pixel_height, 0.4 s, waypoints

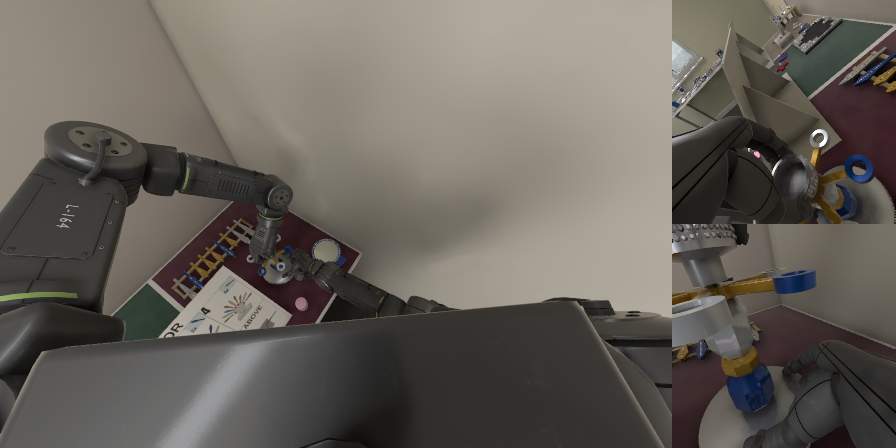R -177 756 257, -76 64 -12, -16 0 99, 48, tips 18 -2 105, 16 81 106, 6 38 53, -8 36 47, -18 35 43. L -202 612 250, 1 100 0, 46 0 89, 39, tips 14 -11 105, 20 -63 106, 5 -62 105, -8 -33 50, -18 -33 45. Base. Head -5 61. Camera 782, 0 87 48, 100 0 0

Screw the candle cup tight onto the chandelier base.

R285264021500500499485t495515501i498485501r500499500l501499501 L265249170500590500486t500481497i499510499m500508498r500500500l500499498 B500500500
